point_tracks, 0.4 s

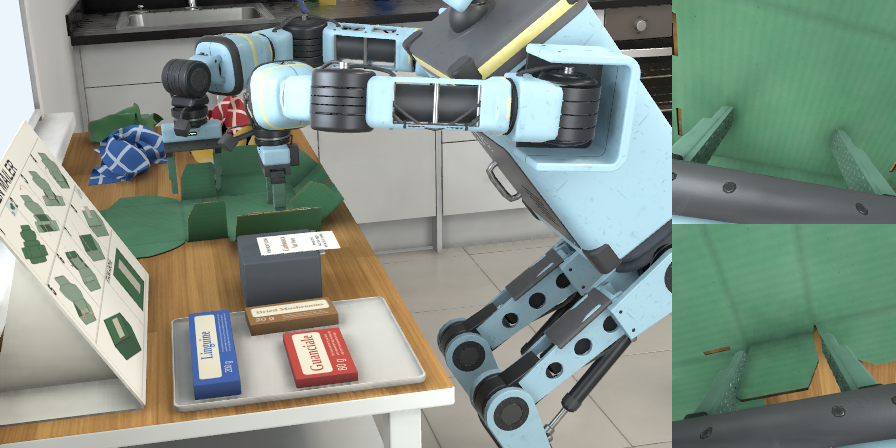R -270 -76 1913, 5 95 32, -98 10 -17, 73. L -109 -33 1809, 4 94 33, -18 -31 93, 100. Base. Camera 570, -5 -94 -33
0: (189.9, 123.0, 1.875)
1: (219.7, 181.2, 1.921)
2: (171.5, 185.9, 1.905)
10: (271.5, 141.6, 1.770)
11: (271.7, 195.8, 1.865)
12: (279.7, 215.2, 1.753)
base: (0.000, 0.000, 0.000)

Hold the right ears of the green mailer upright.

0: (190.2, 123.0, 1.876)
1: (214.1, 181.9, 1.920)
2: (176.7, 185.2, 1.908)
10: (272.0, 147.5, 1.774)
11: (272.6, 201.1, 1.869)
12: (280.3, 220.9, 1.757)
